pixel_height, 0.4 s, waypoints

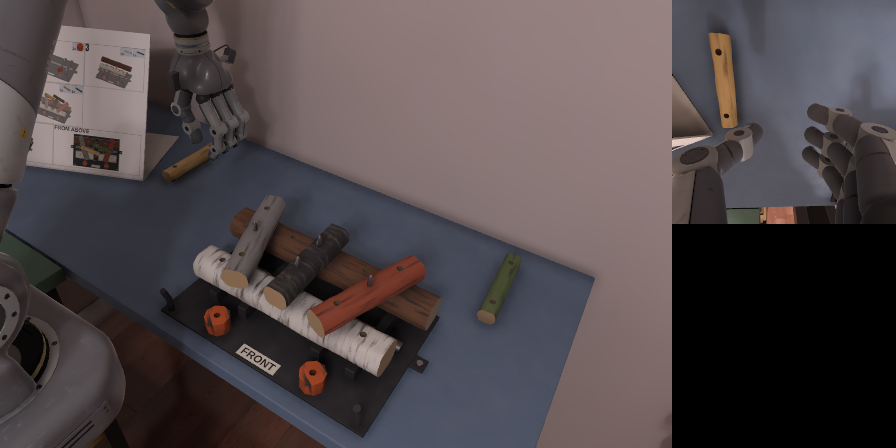R -233 516 880, 4 100 -3, 84 -5 -55, 50, tips 0 -38 176, 30 36 178, 0 36 178, -30 36 178. Base. Camera 640, 2 64 77, 100 -3 0

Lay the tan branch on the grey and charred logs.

R192137066501500500501t500500500i500500500m500499500r500500500 B500500500
